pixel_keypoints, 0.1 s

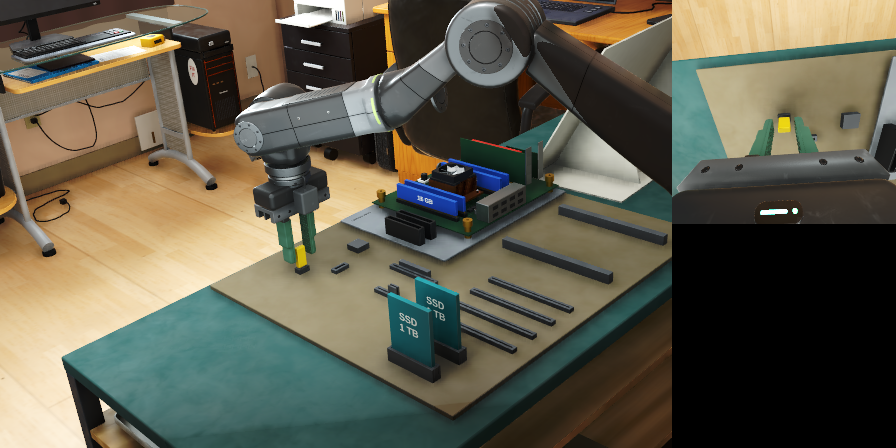R -57 40 1379, 10 90 43, 74 -36 57, 30. Base. Camera 670, -10 -90 -43

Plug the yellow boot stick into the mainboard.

R454433500459542506469534494 B500500500
